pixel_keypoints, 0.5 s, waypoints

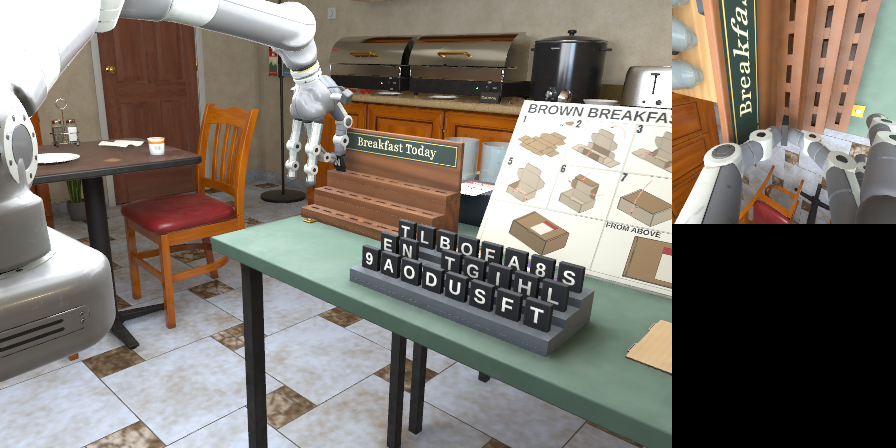R -3 -163 1208, 31 77 56, -64 60 -47, 5, tips 0 -15 176, 30 111 168, 0 14 178, -30 111 168. Base. Camera 340, 1 -96 -29

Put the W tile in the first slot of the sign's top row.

R478324498502385502498393506t500503499i500500500m500495498r500500500
